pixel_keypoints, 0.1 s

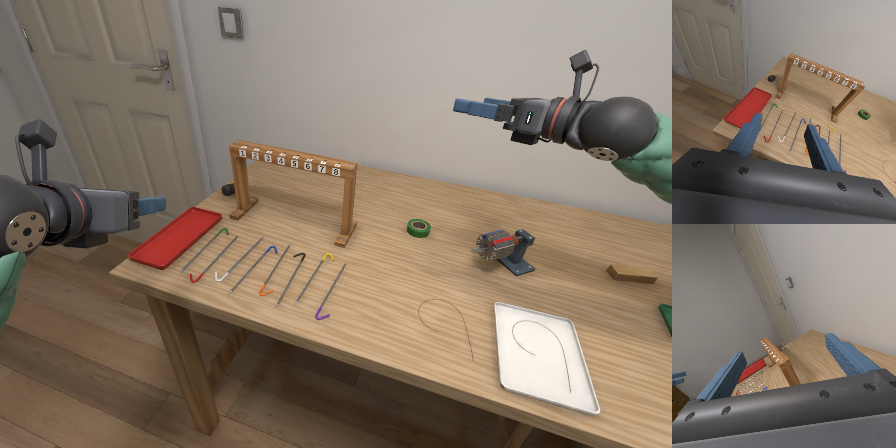R 251 -212 626, -72 -37 59, 69 -25 68, 110. L -295 -32 518, 8 -14 99, 99 7 -8, 59. Camera 552, 5 -82 -57

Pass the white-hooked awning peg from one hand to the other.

R711340500622323500653320500 L272477622351487594306479599
